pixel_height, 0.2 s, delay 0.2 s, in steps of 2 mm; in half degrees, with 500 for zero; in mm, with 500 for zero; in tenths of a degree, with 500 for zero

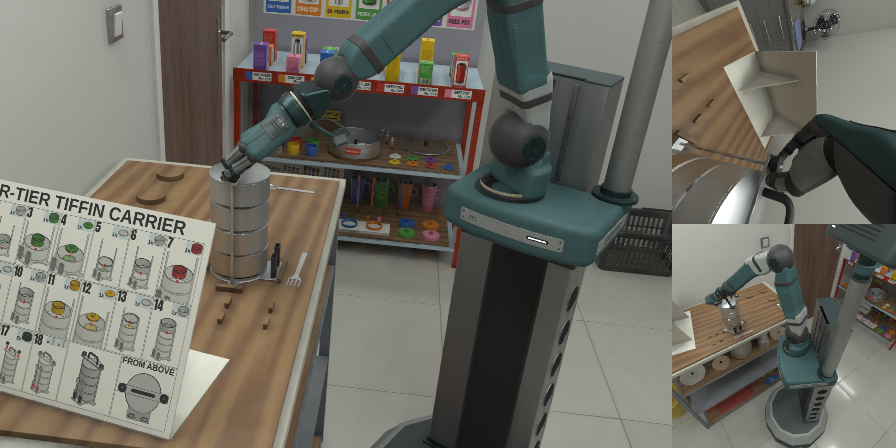R -147 473 1132, -59 74 33, -49 0 -87, 12, tips 16 28 125, 15 66 126, 6 43 74. Base. Camera 1620, 3 45 90, 100 -6 0

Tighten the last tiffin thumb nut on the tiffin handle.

R231170574473534469488t501520493i503479492m500500495 B500500500
